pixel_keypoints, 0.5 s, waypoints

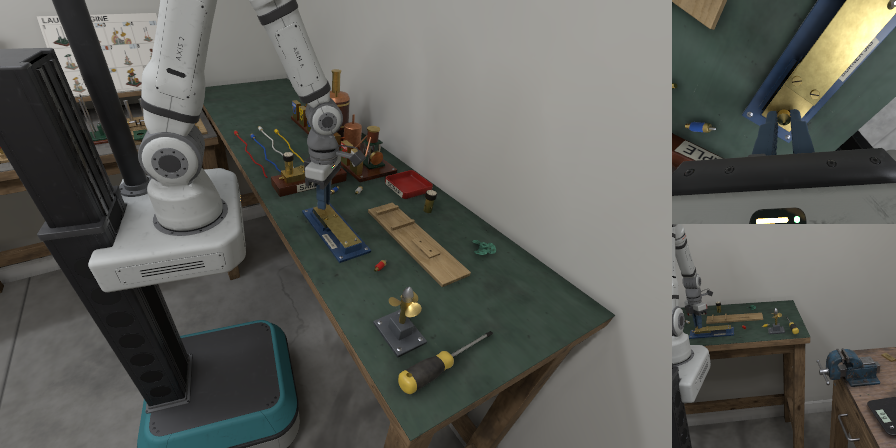R -31 -56 884, -2 79 61, -37 56 -74, 14. Camera 1426, 3 -79 -61

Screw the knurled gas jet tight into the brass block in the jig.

R487403501491467487483466515
